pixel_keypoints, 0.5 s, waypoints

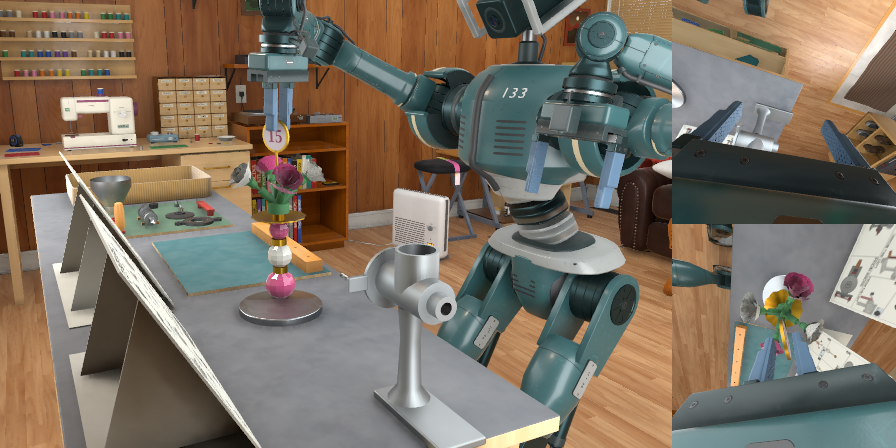R -103 -179 1151, -4 96 26, -59 19 -79, 24. L 319 -45 896, -17 98 14, 51 21 -83, 110. Base. Camera 467, 0 -97 -25

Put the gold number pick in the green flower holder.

R460206540465307538450308539 L746321500 B500500500
